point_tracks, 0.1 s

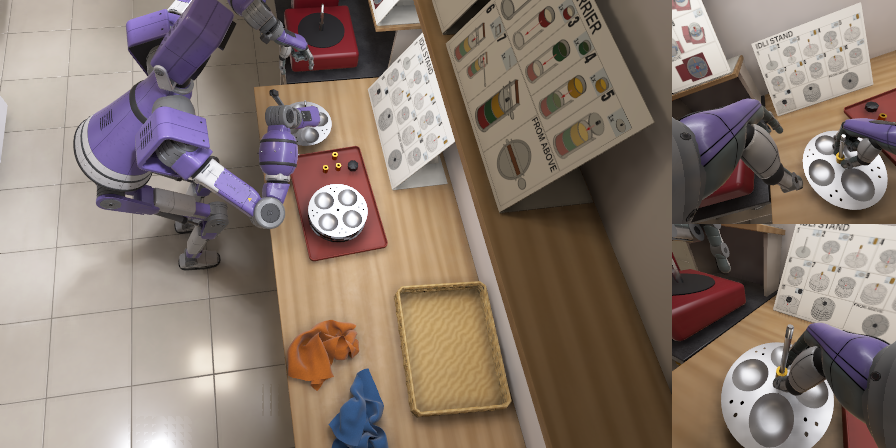R -106 -354 1827, -18 1 98, 96 -22 18, 4, tips 16 34 125, 16 62 126, 7 44 68, -10 41 61. L -126 -503 1756, 1 66 75, -96 22 -18, 52, tips 15 -2 124, 15 -93 125, 6 -44 74, -10 -40 66. Base. Camera 1551, 7 -43 -90
0: (308.3, 110.2, 1.709)
1: (300.0, 118.6, 1.825)
2: (307.0, 117.3, 1.829)
3: (0.016, 0.034, 0.125)
4: (0.016, 0.062, 0.126)
5: (0.007, 0.044, 0.068)
6: (-0.010, 0.041, 0.061)
10: (293.7, 33.4, 1.666)
11: (285.4, 69.4, 1.750)
12: (306.9, 65.7, 1.762)
13: (0.015, -0.002, 0.124)
14: (0.015, -0.093, 0.125)
15: (0.006, -0.044, 0.074)
16: (-0.010, -0.040, 0.066)
base: (0.000, 0.000, 0.000)

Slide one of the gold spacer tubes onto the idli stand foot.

0: (308.2, 111.5, 1.715)
1: (300.6, 119.7, 1.831)
2: (306.3, 118.6, 1.835)
3: (0.016, 0.036, 0.124)
4: (0.016, 0.060, 0.125)
5: (0.007, 0.044, 0.069)
10: (293.7, 33.4, 1.666)
11: (285.4, 69.5, 1.750)
12: (306.9, 65.7, 1.763)
14: (0.015, -0.092, 0.126)
